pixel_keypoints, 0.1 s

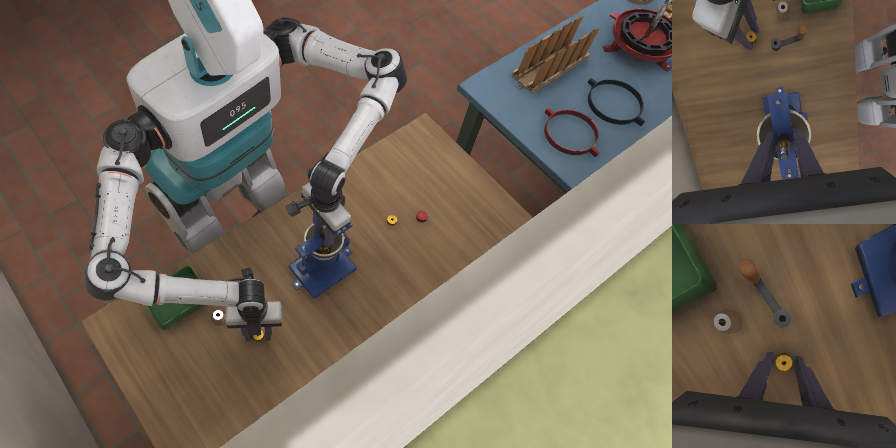R -200 286 1590, -4 49 87, 100 -3 7, 41. L -29 29 1540, -4 49 87, -60 -71 37, 32. Base. Camera 1546, 4 -49 -87

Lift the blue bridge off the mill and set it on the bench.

R418639500409665500435663500 L489479500485512496489520504 B500500500
